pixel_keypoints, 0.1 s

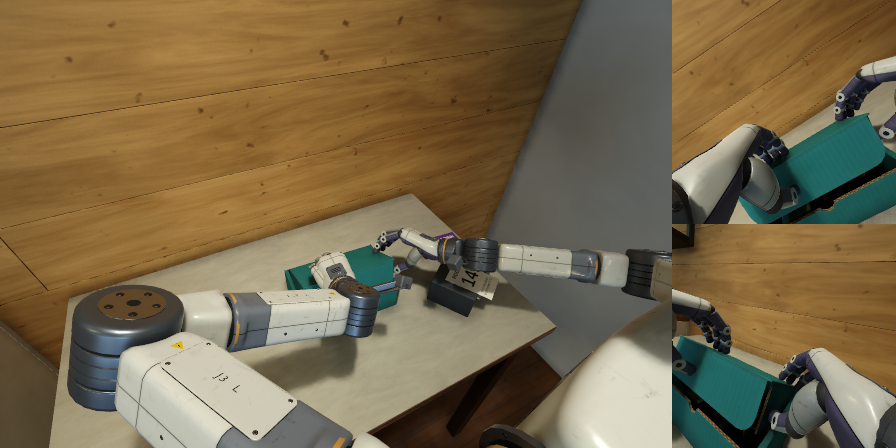R 123 88 849, -69 54 49, -51 -83 20, 45, tips 13 17 124, 21 76 125, 5 78 126, -13 74 122, -27 76 109. L 6 127 772, -2 42 91, 35 85 -39, 45, tips 15 -18 124, 21 -77 125, 4 -79 125, -12 -79 122, -27 -78 109. Base. Camera 743, 0 -75 -66

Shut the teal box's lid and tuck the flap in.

R586513501554565501542536499t502501500i500500500m500500500r500504500l500504500 L504564502506599511496564501t500495500i500503500m500503500r500500500l500503500 B500500500
